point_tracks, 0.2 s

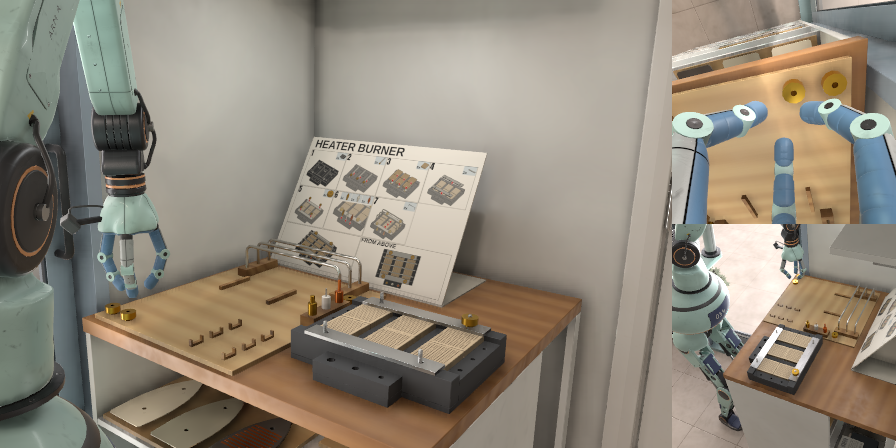R -326 96 1000, 0 97 25, -18 -24 95, 32, tips 0 -24 146, 21 12 146, -21 12 147. Base. Camera 405, 2 -97 -24
0: (127.2, 210.2, 0.971)
1: (131.3, 288.1, 0.975)
2: (135.4, 277.4, 1.025)
3: (0.000, -0.024, 0.146)
4: (0.021, 0.012, 0.146)
5: (-0.021, 0.012, 0.147)
base: (0.000, 0.000, 0.000)

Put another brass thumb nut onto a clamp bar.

0: (119.5, 217.5, 0.975)
1: (125.0, 294.9, 0.980)
2: (126.5, 284.0, 1.029)
4: (0.020, 0.012, 0.146)
5: (-0.020, 0.012, 0.147)
